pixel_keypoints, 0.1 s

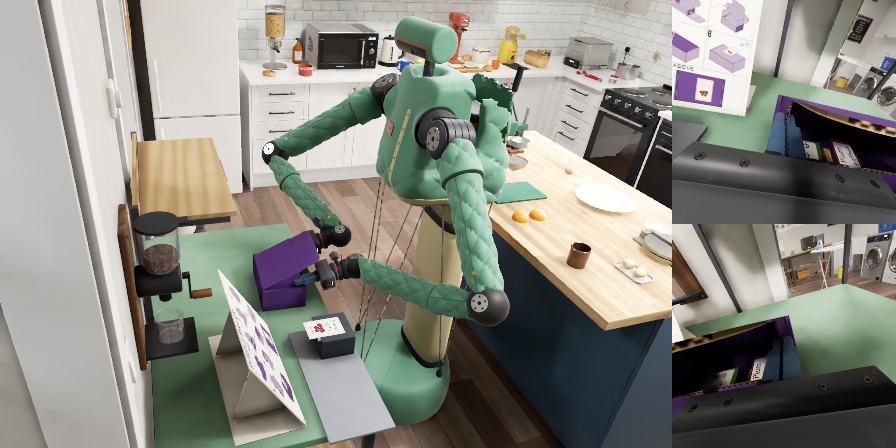R -184 94 1965, -96 24 -16, -26 -49 83, 2. L -130 194 1796, -96 23 -17, -27 -52 81, 2. Base. Camera 1194, 6 -86 -51

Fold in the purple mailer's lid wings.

R481523499450536502449534498 L495569499460583497462585502 B500500500
